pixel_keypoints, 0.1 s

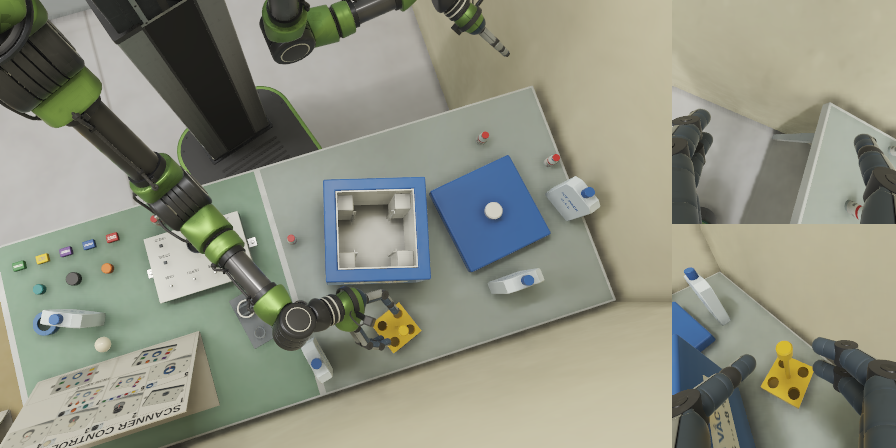R 112 219 1118, 74 39 54, -37 92 -14, 51, tips 0 -35 145, 12 34 146, -12 34 146. L 380 -483 1310, 59 6 81, 52 73 -44, 126, tips 0 75 145, 12 -74 147, -12 -74 147. Base. Camera 1350, 1 -15 -99

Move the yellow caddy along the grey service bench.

R510624509556623509543674508t500500500i500500500m500500500 L628193508
